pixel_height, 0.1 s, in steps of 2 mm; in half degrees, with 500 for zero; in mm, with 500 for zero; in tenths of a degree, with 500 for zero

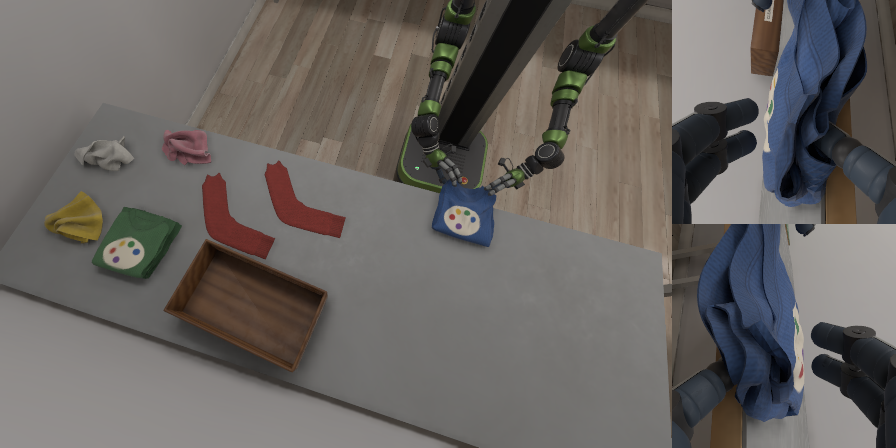R 435 1021 525, 48 7 -87, -3 -100 -9, 34, tips 0 -26 146, 12 26 146, -12 25 147. L 552 1021 490, -88 7 -48, 3 100 9, 34, tips 0 26 145, 12 -25 146, -12 -25 146. Base. Camera 1835, 1 94 34, 100 -1 0

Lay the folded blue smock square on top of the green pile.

R452183406502500499492t500505500i500495500m500495500 L486192406502500500491t500495500i500505500m500505500 B500500500
